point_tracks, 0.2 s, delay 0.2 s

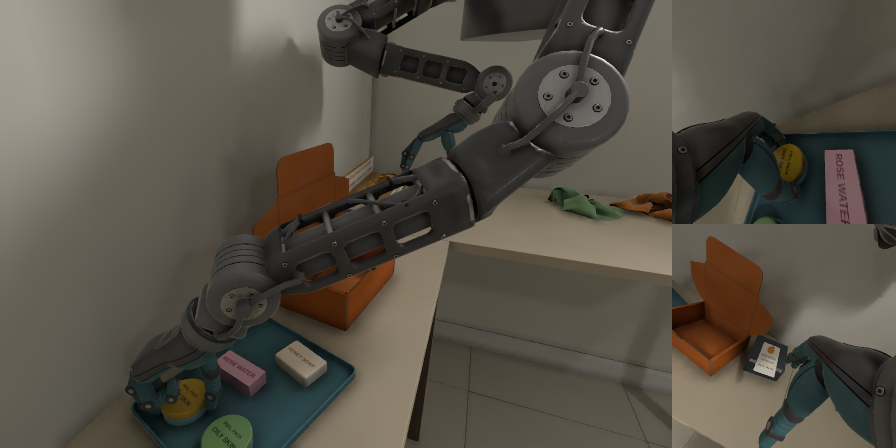R 219 -120 843, -4 96 28, -94 -13 32, 96, tips 15 -12 123, 21 106 124, 4 106 125, -13 107 122. L -198 229 473, 1 92 40, 100 1 -3, 51, tips 15 -14 125, 24 -80 125, 6 -79 125, -10 -41 63. Base. Camera 419, 0 -92 -40
0: (435.6, 117.8, 0.810)
1: (455.4, 173.8, 0.824)
2: (404.4, 169.3, 0.861)
3: (0.015, -0.012, 0.123)
4: (0.021, 0.106, 0.124)
5: (0.004, 0.106, 0.125)
6: (-0.013, 0.107, 0.122)
10: (165.8, 324.8, 0.425)
11: (210.2, 399.7, 0.471)
12: (156.7, 398.3, 0.474)
13: (0.015, -0.014, 0.125)
14: (0.024, -0.080, 0.125)
15: (0.006, -0.079, 0.125)
16: (-0.010, -0.041, 0.063)
base: (0.000, 0.000, 0.000)

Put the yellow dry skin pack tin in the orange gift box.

10: (163.9, 287.7, 0.411)
11: (203.7, 367.9, 0.459)
12: (160.5, 367.8, 0.459)
13: (0.016, -0.033, 0.122)
14: (0.023, -0.067, 0.123)
15: (0.006, -0.068, 0.123)
16: (-0.010, -0.041, 0.059)
